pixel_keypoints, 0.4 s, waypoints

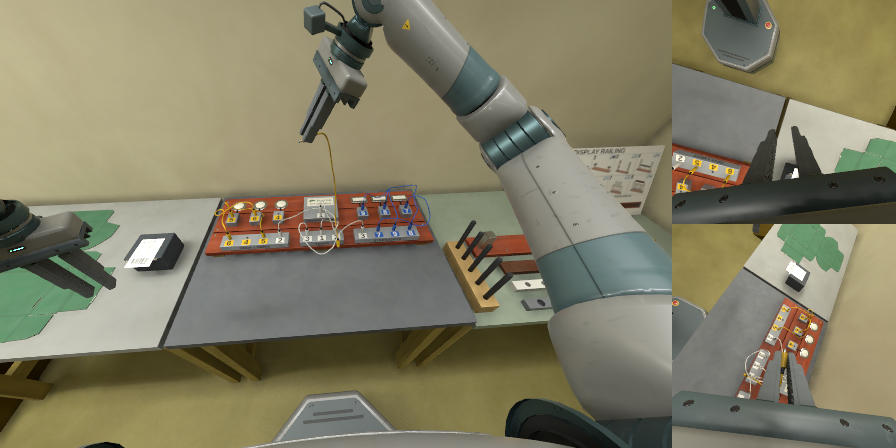R -65 -206 510, -49 52 70, -34 -85 40, 10. L -486 127 458, 0 69 73, -87 36 -34, 26. Base. Camera 682, 0 -69 -73

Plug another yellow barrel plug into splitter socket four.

R495221409470319428467309421 L207538500 B500500500
